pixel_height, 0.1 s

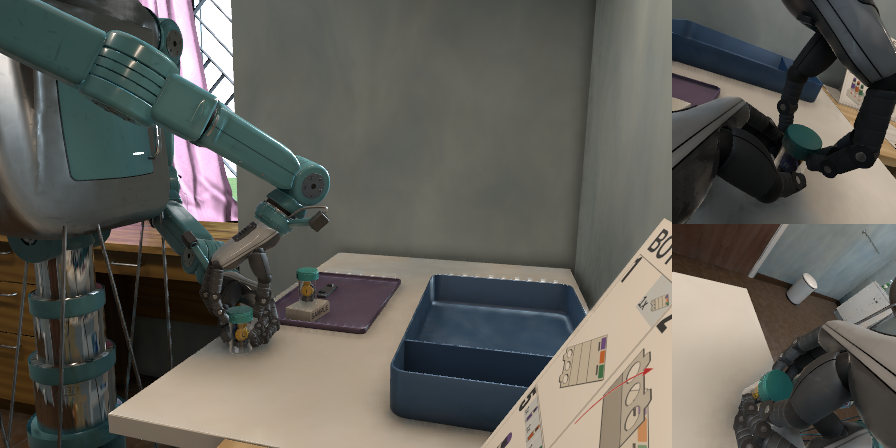R -147 263 754, 0 100 0, -94 0 -34, 34, tips 15 21 124, 24 70 125, 6 69 125. L -145 301 757, -4 46 -88, -100 0 4, 25, tips 14 -26 124, 20 -66 125, 4 -67 125. Base. Camera 326, 0 17 99, 100 0 0

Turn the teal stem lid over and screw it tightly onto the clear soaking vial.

R238310063500501500482t503533489i498486497m500486494 L240334024500500500485t501468487i500523491m500512496
